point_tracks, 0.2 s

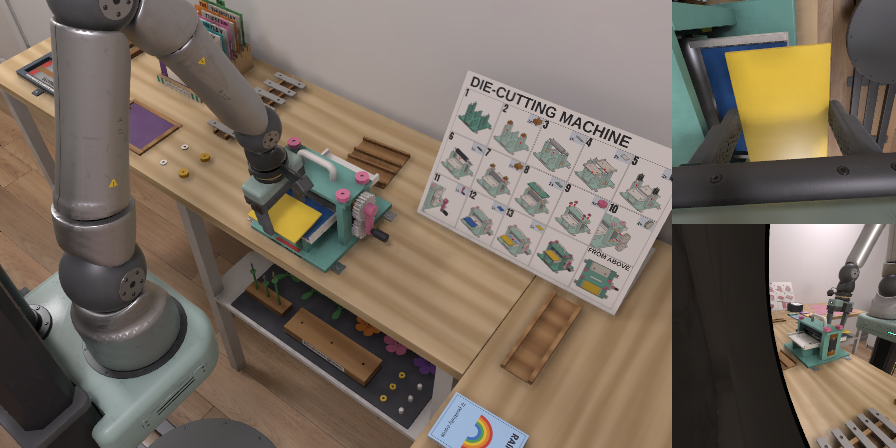R -97 -21 1209, 12 59 80, -62 68 -40, 79. Camera 981, -5 -67 -74
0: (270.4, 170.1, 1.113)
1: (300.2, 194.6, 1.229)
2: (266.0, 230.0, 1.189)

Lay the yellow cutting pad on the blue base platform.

0: (271.5, 171.0, 1.117)
1: (300.2, 196.4, 1.232)
2: (268.0, 229.6, 1.194)
